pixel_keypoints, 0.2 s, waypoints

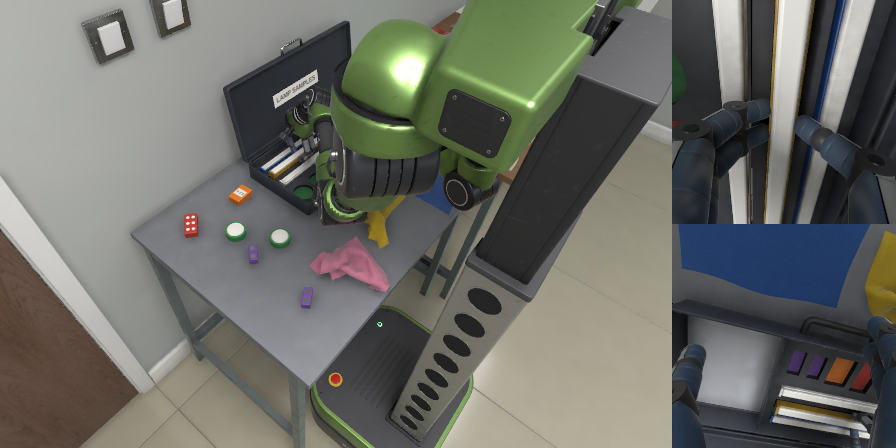R 182 -308 1316, -5 64 77, -31 72 -62, 126, tips 0 -75 146, 12 74 147, -12 74 147. L -115 -219 1355, -9 61 79, -77 -54 33, 17, tips 0 16 144, 12 -18 146, -12 -18 146. Base. Camera 1761, 5 -63 -77

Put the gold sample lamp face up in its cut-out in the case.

R566292500565325500554367500t500500500i500500500m500500500 L463349503459391501464397504t500486494i500512496m500514494 B500500500
